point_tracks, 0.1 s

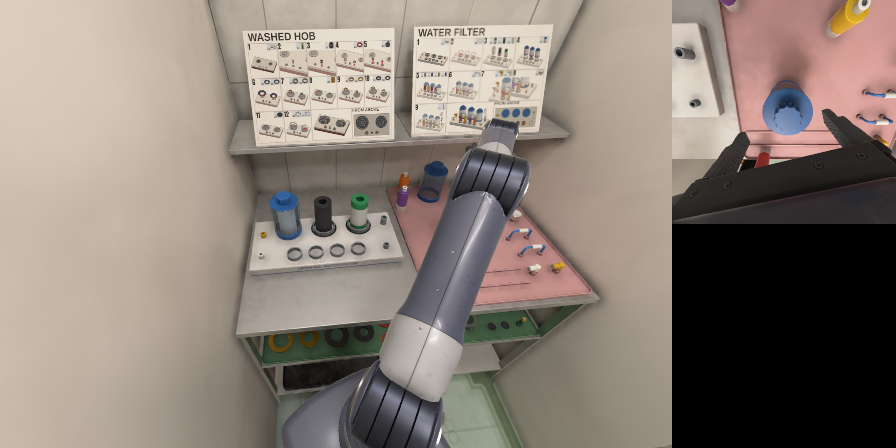R 398 -59 823, -1 71 70, 92 -26 28, 106. Base. Camera 738, 0 -71 -70
0: (481.4, 169.9, 0.739)
1: (449.4, 208.8, 0.806)
2: (482.3, 198.6, 0.841)
base: (0.000, 0.000, 0.000)

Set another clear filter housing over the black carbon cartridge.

0: (482.0, 173.9, 0.748)
1: (450.7, 212.2, 0.815)
2: (483.1, 201.7, 0.850)
